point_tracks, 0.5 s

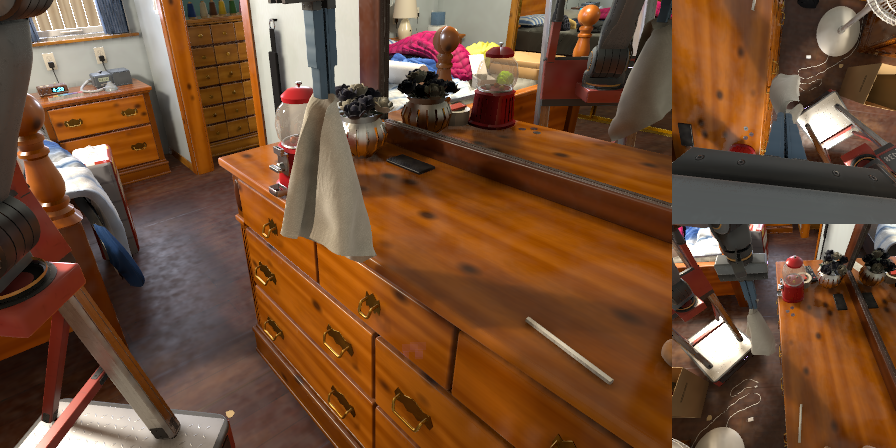R -17 -199 653, 5 87 50, -81 33 -49, 2. Camera 1328, -4 -87 -49
0: (317.4, -2.9, 0.593)
1: (329.3, 86.8, 0.659)
2: (317.0, 89.5, 0.648)

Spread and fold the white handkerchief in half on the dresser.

0: (317.4, -2.9, 0.593)
1: (328.7, 86.9, 0.658)
2: (317.5, 89.3, 0.648)
